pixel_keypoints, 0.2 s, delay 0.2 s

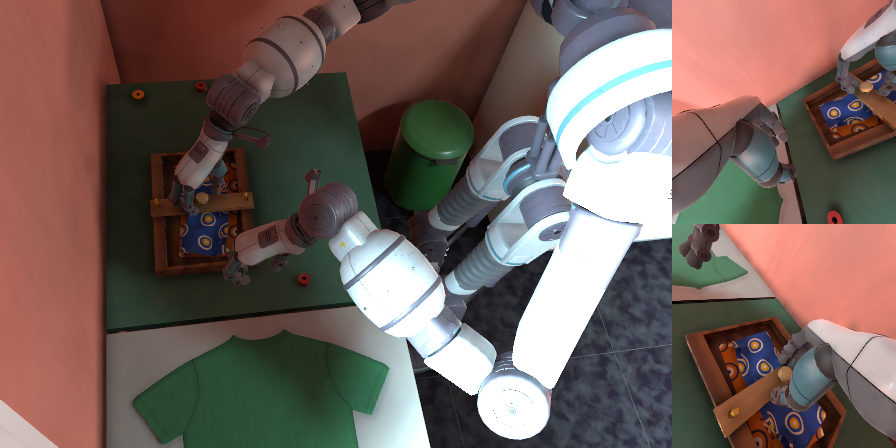R -293 -61 1488, -7 50 87, -75 55 -38, 45, tips 21 28 153, 33 93 154, 9 92 154. L -153 87 1339, -10 50 86, 96 -17 21, 44, tips 21 -26 153, 30 -90 155, 5 -90 155. Base. Camera 1349, 11 -50 -86

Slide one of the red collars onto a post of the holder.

R362411500379447499357468501t500498501i500497500m500498500 L423521500440559500406568500t500501500i500500500 B500500500
